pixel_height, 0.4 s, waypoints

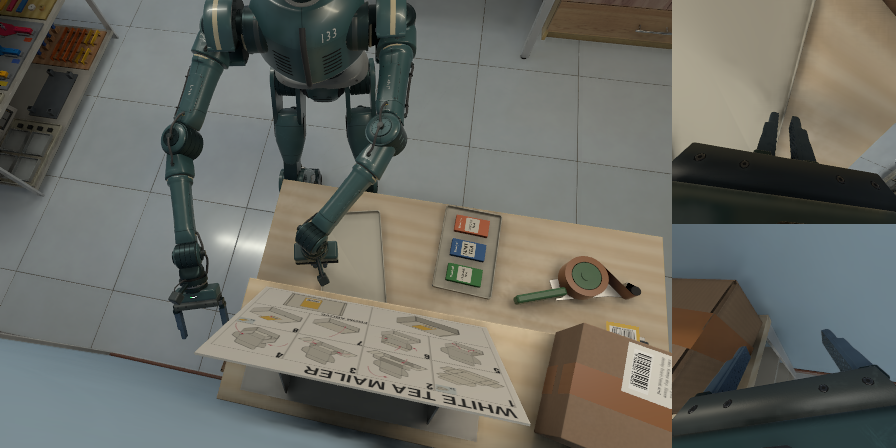R -421 1153 158, 9 59 -81, -99 0 -11, 100. L -127 1189 345, -1 100 -1, -100 -1 -4, 17. Base. Camera 1228, -6 93 36, 100 7 0

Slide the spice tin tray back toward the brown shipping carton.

R204330076 L317258083 B500500500
